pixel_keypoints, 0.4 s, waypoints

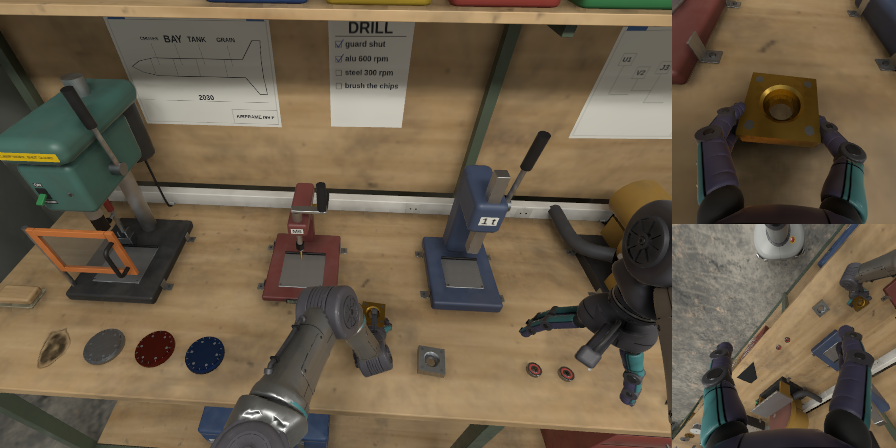R 247 138 361, 0 71 70, -66 -53 53, 83, tips 0 -50 96, 8 49 97, -8 49 97. L 96 242 891, 10 -20 97, 99 9 -8, 54, tips 0 30 97, 8 -35 98, -8 -36 98. Camera 813, 0 -71 -70

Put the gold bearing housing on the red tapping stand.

R810598500 L537678496549642497525638497t500470489i500532493m500529495
